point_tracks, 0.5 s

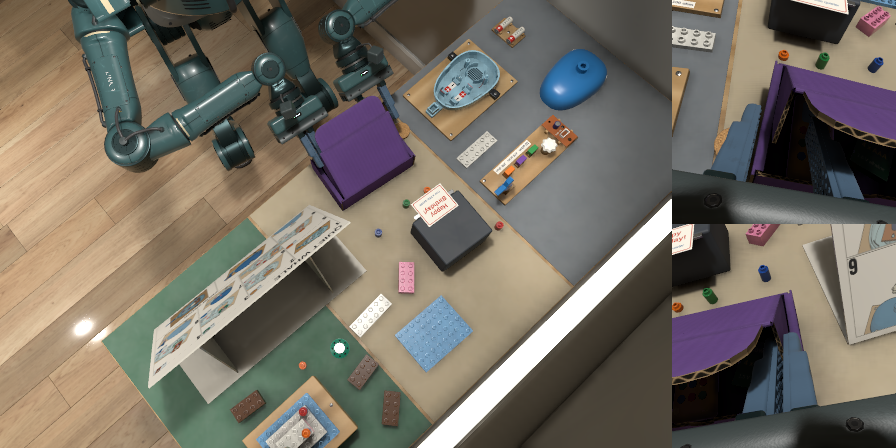R -31 -132 1179, 49 81 33, -83 54 -11, 2. L 102 -222 1201, 49 81 32, -83 55 -12, 36. Base. Camera 1190, -5 -27 -96
0: (290.3, 108.1, 1.140)
1: (324.5, 156.2, 1.180)
2: (315.5, 161.9, 1.178)
10: (356.4, 66.5, 1.162)
11: (372.5, 124.8, 1.198)
12: (394.4, 110.7, 1.204)
base: (0.000, 0.000, 0.000)

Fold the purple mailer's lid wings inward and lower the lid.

0: (290.4, 108.4, 1.141)
1: (324.7, 156.4, 1.181)
2: (315.4, 162.3, 1.178)
10: (364.4, 41.8, 1.144)
11: (368.9, 103.6, 1.188)
12: (393.9, 94.2, 1.191)
